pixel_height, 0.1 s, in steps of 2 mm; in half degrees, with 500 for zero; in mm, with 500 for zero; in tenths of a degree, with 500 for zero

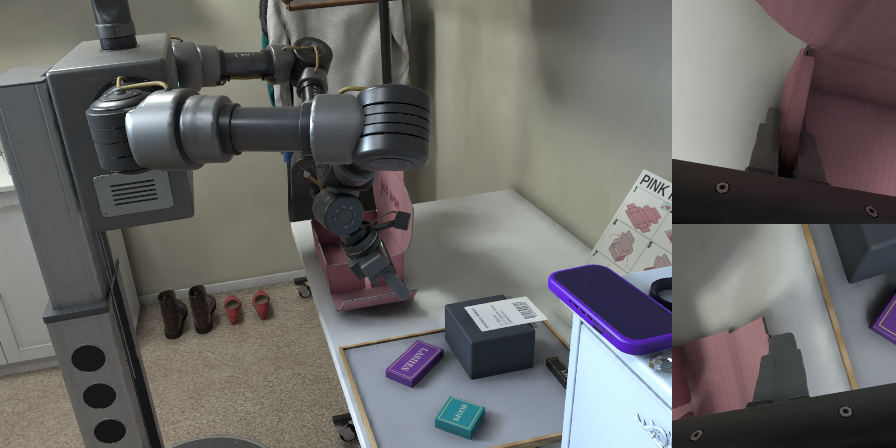R 75 599 999, 51 86 9, 12 3 -99, 0. L 4 638 1367, 52 85 10, 18 0 -98, 9. Base. Camera 1491, -3 41 91, 100 8 0

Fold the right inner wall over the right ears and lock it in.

R396273457504495496500 L358229425500499497491 B500500500
